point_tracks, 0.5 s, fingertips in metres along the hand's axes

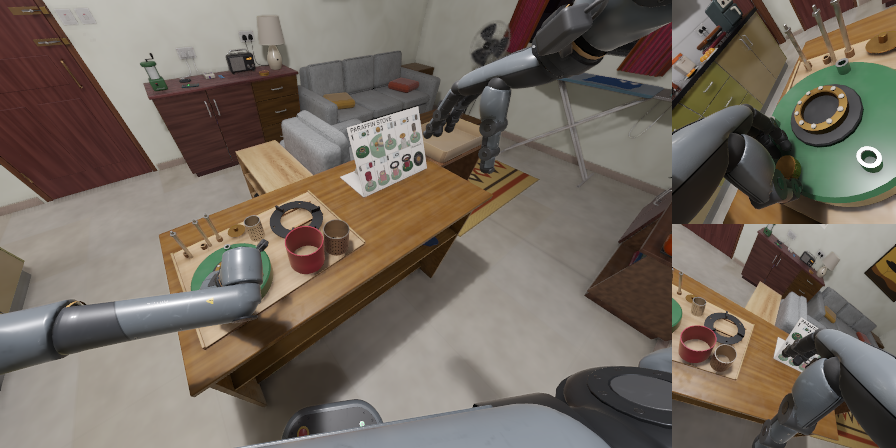R 195 -126 357, 0 68 73, -36 -68 63, 96, tips 17 -13 122, 29 106 123, 6 107 125, -18 107 121. L -282 192 605, 1 68 74, 99 11 -12, 37, tips 17 -20 124, 26 -74 125, 6 -73 124, -13 -40 67. Camera 660, 0 -68 -73
0: (497.5, 50.4, 0.269)
1: (486.2, 162.8, 0.320)
2: (433.9, 129.0, 0.394)
3 thumb: (0.017, -0.013, 0.122)
4 index: (0.029, 0.106, 0.123)
5 middle: (0.006, 0.107, 0.125)
6 ring: (-0.018, 0.107, 0.121)
10: (212.4, 271.2, 0.516)
11: (240.6, 295.9, 0.601)
12: (220.8, 292.7, 0.608)
13 thumb: (0.017, -0.020, 0.124)
14 index: (0.026, -0.074, 0.125)
15 middle: (0.006, -0.073, 0.124)
16 ring: (-0.013, -0.040, 0.067)

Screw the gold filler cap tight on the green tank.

0: (497.3, 50.3, 0.269)
1: (486.0, 162.8, 0.320)
2: (433.7, 129.0, 0.393)
10: (212.9, 271.6, 0.516)
11: (241.6, 293.6, 0.606)
12: (219.7, 296.7, 0.601)
13 thumb: (0.017, -0.021, 0.124)
14 index: (0.026, -0.073, 0.125)
16 ring: (-0.013, -0.041, 0.066)
